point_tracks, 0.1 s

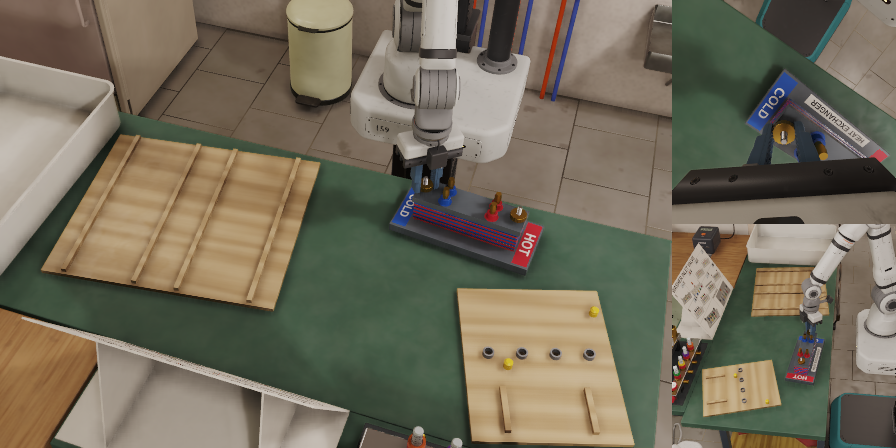R 167 -76 1516, 0 68 74, 95 -22 20, 26. Base. Camera 1156, 0 -68 -74
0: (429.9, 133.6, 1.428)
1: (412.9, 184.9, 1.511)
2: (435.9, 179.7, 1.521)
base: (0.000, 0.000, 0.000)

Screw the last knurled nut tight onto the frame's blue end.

0: (429.7, 133.6, 1.428)
1: (408.5, 185.0, 1.511)
2: (440.0, 179.7, 1.521)
